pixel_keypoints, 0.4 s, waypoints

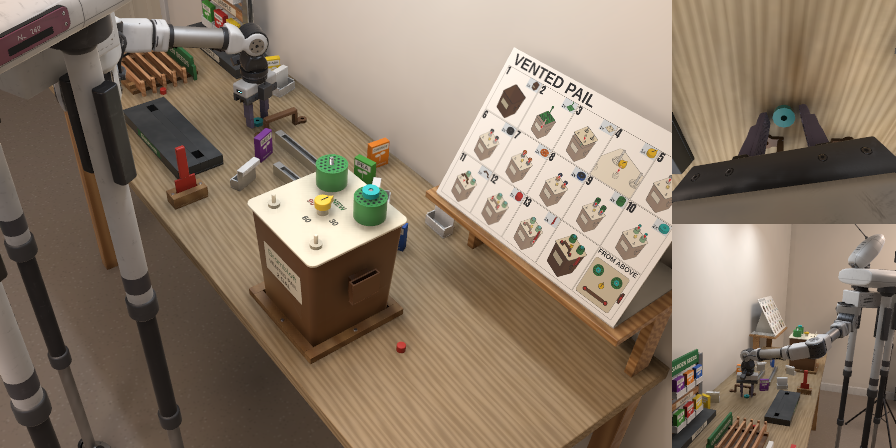R -204 -272 1996, -1 76 65, 63 -50 60, 42. Base. Camera 1117, 1 -76 -65

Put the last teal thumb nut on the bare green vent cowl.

R418283502418346508424342496 B500500500
